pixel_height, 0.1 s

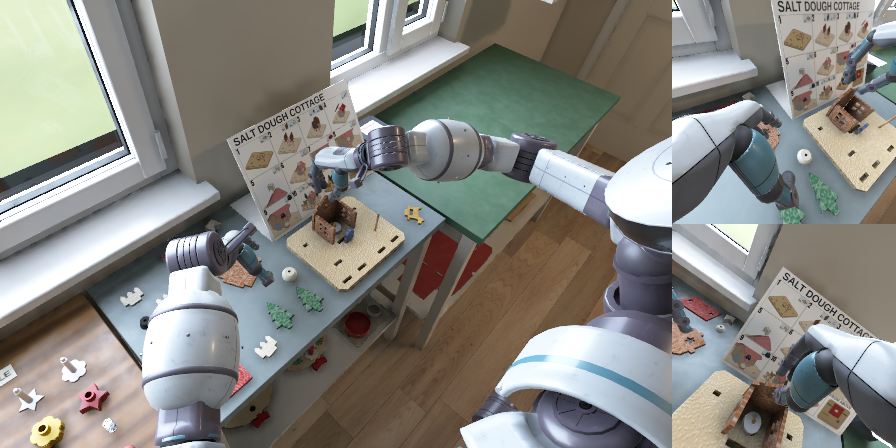R 25 782 795, -10 99 8, -76 -12 64, 21, tips 21 37 153, 30 78 155, 6 79 155. L -116 826 577, 58 82 6, 45 -26 -85, 57, tips 23 -20 139, 31 -141 149, 9 -54 93. Base. Camera 926, 5 75 66, 100 -6 0

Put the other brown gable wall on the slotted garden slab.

R326190144500500500499t500501500i500500500m500499499 L260265095490490513499t500500500i500500500m500499499 B500500500
